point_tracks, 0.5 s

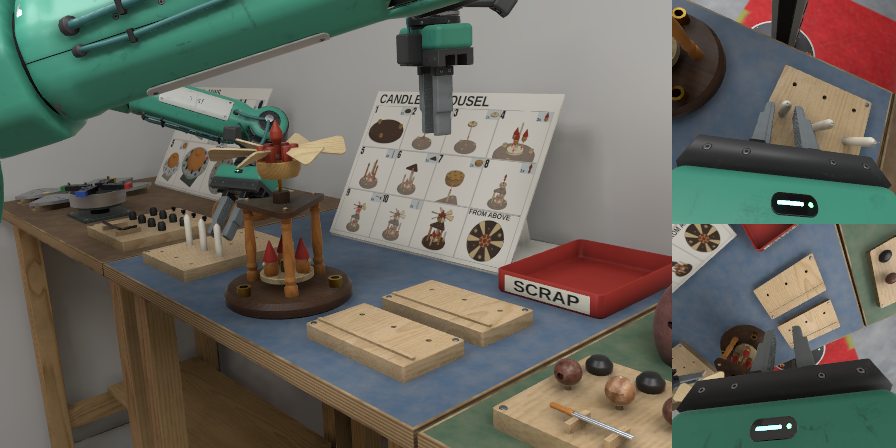R 127 -126 903, 6 97 24, 33 21 -92, 22. L -196 12 1224, -36 87 -34, -80 -10 59, 25. Base. Camera 362, -6 -97 -24
0: (433.0, 25.3, 0.873)
1: (427.8, 122.1, 0.922)
2: (443.1, 124.9, 0.883)
10: (248.7, 171.0, 1.265)
11: (211.9, 228.8, 1.237)
12: (230.3, 231.5, 1.211)
base: (0.000, 0.000, 0.000)

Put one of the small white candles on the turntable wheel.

0: (445.4, 28.2, 0.867)
1: (439.4, 125.6, 0.916)
2: (455.2, 128.6, 0.877)
10: (246.3, 178.1, 1.261)
11: (209.5, 236.4, 1.233)
12: (227.8, 239.1, 1.207)
